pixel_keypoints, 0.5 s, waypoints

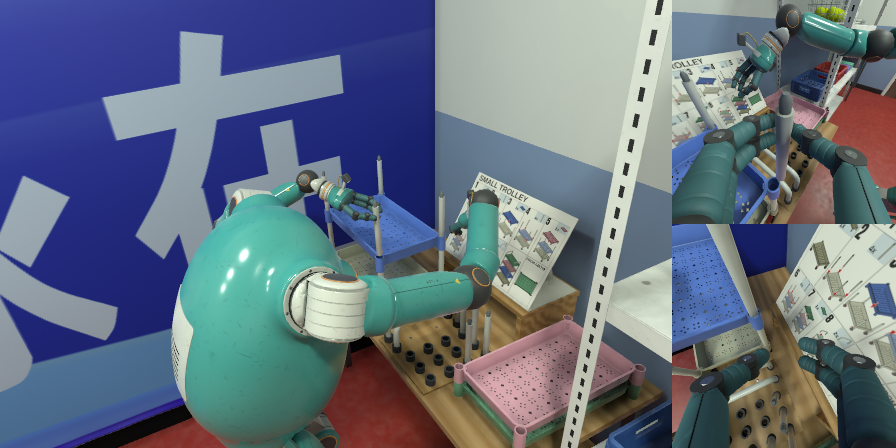R 395 21 1426, 9 31 95, 99 -15 -4, 31, tips 0 -25 145, 12 24 147, -12 24 147. L 112 -27 1395, 85 44 -28, -48 46 -75, 13, tips 0 15 145, 12 -14 146, -12 -15 146. Base. Camera 1660, -10 -87 -48

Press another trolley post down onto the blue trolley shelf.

R637490500622511500636507500t500501500i500500500m500500500 L503461512536489516538484509t500489496i500508497m500509497 B500500500
